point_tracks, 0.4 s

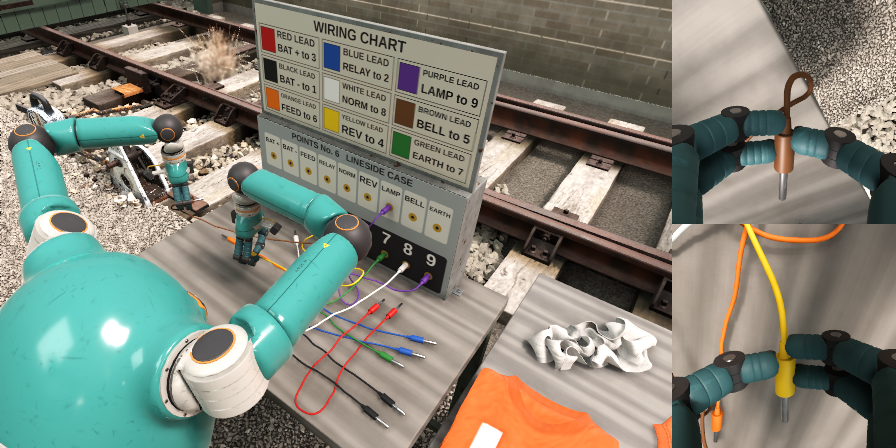R -204 85 1167, -1 79 61, -37 56 -74, 4, tips 0 -11 128, 12 9 130, -12 12 130. L -424 -53 1307, -2 79 61, -31 -58 75, 4, tips 0 12 128, 12 -7 129, -12 -11 131. Base. Camera 1705, 1 -79 -62
0: (248.5, 218.5, 1.094)
1: (256.0, 253.8, 1.176)
2: (251.1, 259.8, 1.158)
3: (0.000, -0.011, 0.128)
4: (0.012, 0.009, 0.130)
5: (-0.012, 0.012, 0.130)
10: (175.7, 167.0, 1.234)
11: (183.7, 201.7, 1.316)
12: (184.3, 206.5, 1.298)
13: (0.000, 0.012, 0.128)
14: (0.012, -0.007, 0.129)
15: (-0.012, -0.011, 0.131)
base: (0.000, 0.000, 0.000)

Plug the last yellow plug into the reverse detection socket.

0: (269.4, 199.1, 1.050)
1: (276.4, 238.3, 1.128)
2: (269.6, 241.8, 1.118)
3: (0.000, 0.010, 0.110)
4: (0.012, -0.010, 0.117)
5: (-0.012, -0.010, 0.116)
10: (175.7, 167.0, 1.234)
11: (183.7, 202.1, 1.315)
12: (184.2, 206.0, 1.300)
13: (0.000, -0.011, 0.110)
14: (0.012, 0.012, 0.116)
15: (-0.012, 0.011, 0.116)
